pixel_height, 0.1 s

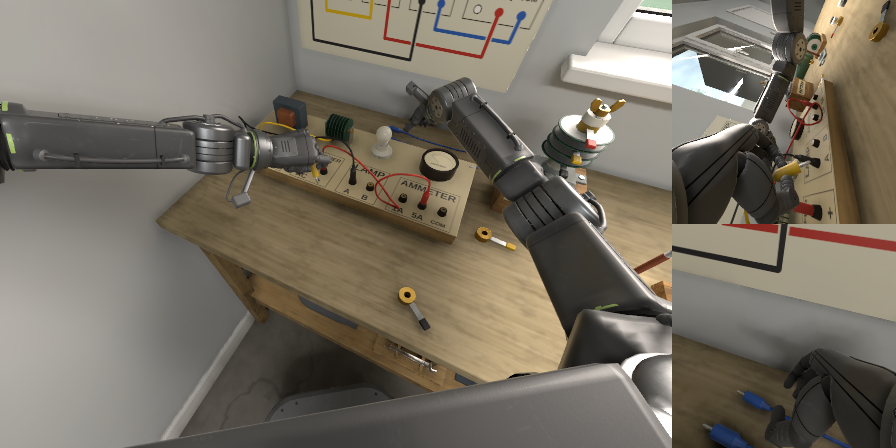R 194 451 656, -44 87 24, 49 0 87, 13, tips 14 21 91, 14 58 92, 5 36 62, -8 34 55, -18 33 50. L -38 376 407, 32 81 50, -93 37 -1, 2, tips 14 -28 90, 16 -47 91, 5 -38 53, -9 -35 47, -18 -35 42. Base. Camera 483, 0 81 58, 100 0 0

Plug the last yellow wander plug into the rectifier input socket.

R407124032500500500501t499500500i500500500m500500500r500500500l500500500 L310156110525521503498t503481489i504518488m500500500r500500500l500500500 B500500500
